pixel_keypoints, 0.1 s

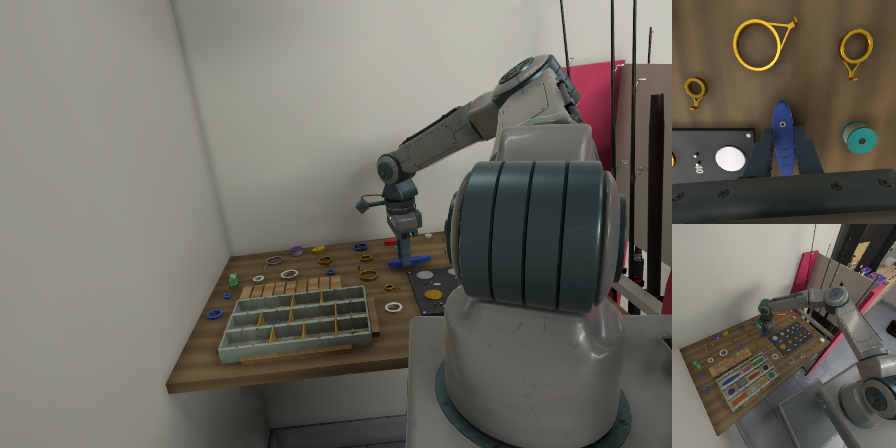R 163 81 1027, 13 93 35, -10 -34 94, 22. Base. Camera 485, -12 -93 -35

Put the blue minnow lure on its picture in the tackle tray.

R561465491567541495564532488 B500500500
